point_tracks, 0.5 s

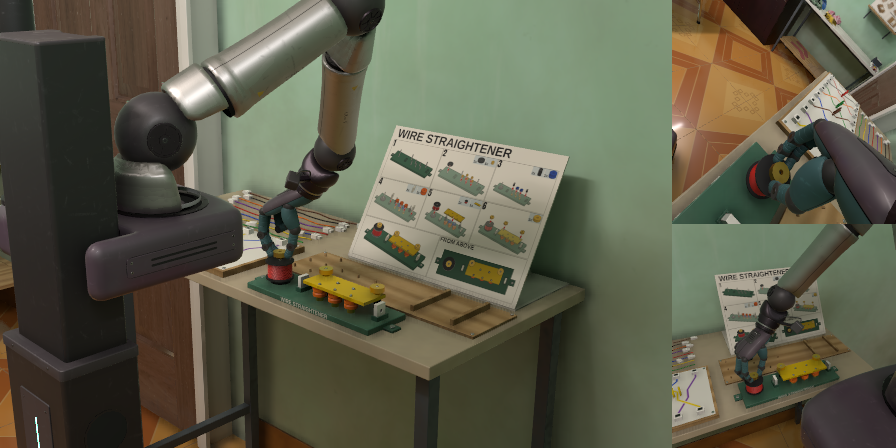R -108 51 1721, 0 96 29, -87 -15 47, 19, tips 15 28 124, 24 62 125, 6 62 126, -10 43 56, -22 42 51. Base. Camera 632, 0 -95 -30
0: (277.7, 189.3, 1.686)
1: (287.3, 251.1, 1.712)
2: (270.4, 247.9, 1.730)
3: (0.015, 0.028, 0.124)
4: (0.024, 0.062, 0.125)
5: (0.006, 0.062, 0.126)
6: (-0.010, 0.043, 0.056)
7: (-0.022, 0.042, 0.051)
base: (0.000, 0.000, 0.000)

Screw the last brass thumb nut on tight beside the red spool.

0: (278.4, 189.2, 1.685)
1: (277.7, 251.4, 1.709)
2: (281.2, 247.5, 1.731)
3: (0.016, 0.042, 0.120)
4: (0.023, 0.056, 0.123)
5: (0.005, 0.055, 0.123)
6: (-0.011, 0.043, 0.056)
7: (-0.021, 0.041, 0.051)
